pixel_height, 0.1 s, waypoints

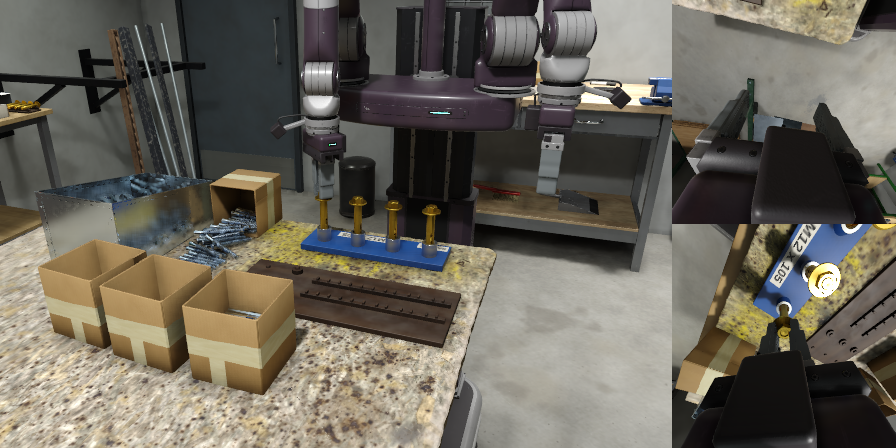R -32 383 1072, 0 100 -1, 42 -1 -91, 19. L 346 294 873, 0 100 0, 37 0 93, 94. Base. Camera 509, -1 39 92, 100 2 0

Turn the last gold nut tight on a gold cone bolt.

R322189126500581499492 L547176215 B500500500
